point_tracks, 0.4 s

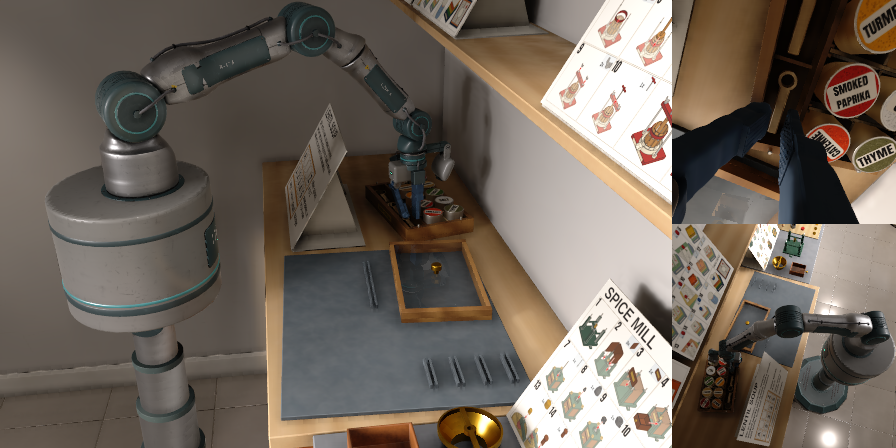R 204 -29 1854, 6 90 44, 96 -18 23, 15. Base. Camera 847, -4 -90 -43
0: (412.0, 169.7, 1.802)
1: (406.4, 213.3, 1.850)
2: (419.0, 211.0, 1.859)
base: (0.000, 0.000, 0.000)

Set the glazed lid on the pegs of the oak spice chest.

0: (412.0, 157.5, 1.787)
1: (406.3, 201.8, 1.835)
2: (418.9, 199.5, 1.843)
